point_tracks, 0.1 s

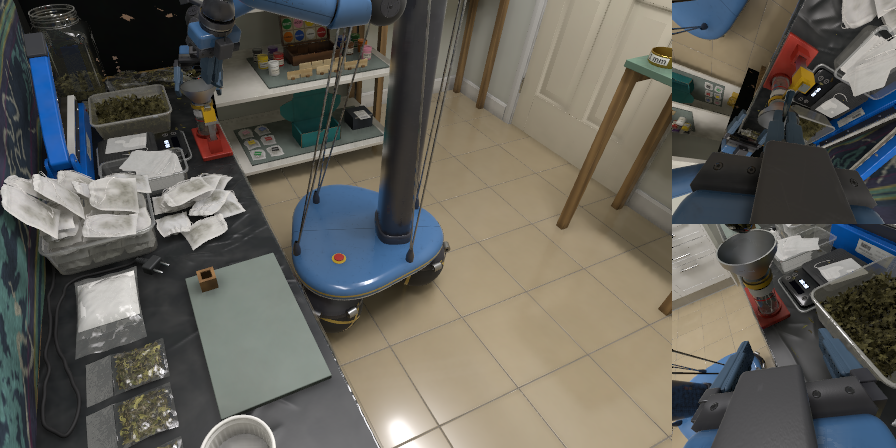R -366 -358 1187, 7 96 -28, -100 5 -8, 94. L -278 -328 984, -32 53 78, -73 39 -56, 6. Base. Camera 595, 1 -75 -66
0: (198.1, 50.1, 1.220)
1: (219.3, 87.9, 1.191)
2: (175.6, 89.1, 1.182)
10: (214.5, 26.5, 0.890)
11: (203.5, 75.6, 0.976)
12: (214.1, 73.1, 0.991)
base: (0.000, 0.000, 0.000)

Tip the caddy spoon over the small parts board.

0: (197.9, 50.2, 1.220)
1: (219.2, 87.9, 1.191)
2: (175.5, 89.2, 1.182)
10: (214.9, 20.8, 0.893)
11: (203.5, 72.9, 0.973)
12: (212.0, 72.2, 0.985)
